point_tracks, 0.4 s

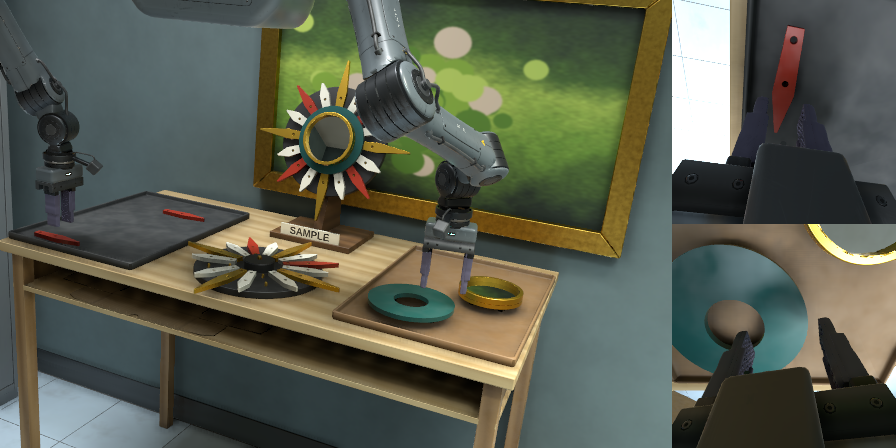R 209 115 1373, -9 96 28, 97 14 -18, 65. L -623 -12 1604, -9 95 28, 40 -23 89, 31. Base. Camera 1358, 9 -95 -28
0: (451.1, 223.0, 1.339)
1: (421.0, 278.7, 1.381)
2: (465.1, 285.6, 1.365)
10: (58.6, 165.8, 1.570)
11: (68.1, 215.1, 1.627)
12: (51.1, 220.1, 1.581)
base: (0.000, 0.000, 0.000)

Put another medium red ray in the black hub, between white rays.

0: (451.2, 223.0, 1.339)
1: (421.1, 278.7, 1.381)
2: (465.2, 285.6, 1.366)
10: (56.2, 167.3, 1.570)
11: (66.1, 216.5, 1.627)
12: (49.1, 221.6, 1.582)
